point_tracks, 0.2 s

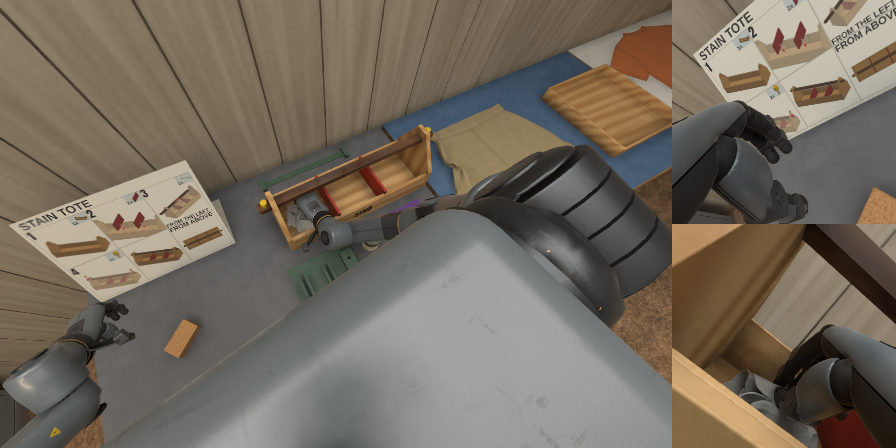R -121 -67 931, -30 -9 95, -44 -87 -22, 0, tips 19 42 123, 25 58 123, 6 50 126, -14 43 56. L -495 235 634, 1 43 90, 63 70 -34, 46, tips 17 -15 124, 26 -79 125, 6 -78 125, -13 -40 67. Base. Head -36 64. Camera 847, 0 -44 -90
0: (306.9, 204.4, 0.817)
1: (301.1, 206.1, 0.933)
2: (298.3, 200.9, 0.928)
3: (0.019, 0.042, 0.123)
4: (0.025, 0.058, 0.123)
5: (0.006, 0.050, 0.126)
6: (-0.014, 0.043, 0.056)
10: (77.9, 318.0, 0.525)
11: (127.8, 335.8, 0.622)
12: (117.4, 312.3, 0.645)
13: (0.017, -0.015, 0.124)
14: (0.026, -0.079, 0.125)
15: (0.006, -0.078, 0.125)
16: (-0.013, -0.040, 0.067)
base: (0.000, 0.000, 0.000)
head: (-0.625, 1.119)

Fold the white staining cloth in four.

0: (307.0, 204.5, 0.817)
1: (301.2, 206.1, 0.933)
2: (298.4, 201.0, 0.929)
3: (0.023, 0.078, 0.102)
4: (0.024, 0.044, 0.117)
5: (0.006, 0.029, 0.112)
6: (-0.013, 0.043, 0.057)
10: (77.9, 318.1, 0.525)
11: (127.8, 335.8, 0.622)
12: (117.4, 312.3, 0.645)
15: (0.006, -0.079, 0.125)
